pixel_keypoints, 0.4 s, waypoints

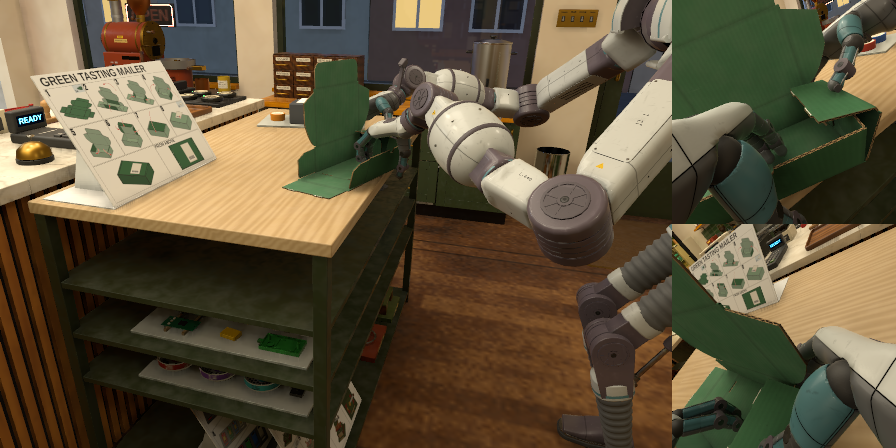R 97 -268 1430, -7 80 -59, -96 12 27, 79, tips 24 6 153, 30 107 155, 6 105 154. L 126 -156 1311, -6 77 64, 81 41 -42, 78, tips 21 -8 153, 30 -107 155, 6 -107 154. Base. Camera 1240, 1 -92 -39

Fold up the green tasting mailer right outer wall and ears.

R533321500548358501517365499t498504500i500499500m500499500 L545352509559420504530408504t500494500i500504500m500505500 B500500500
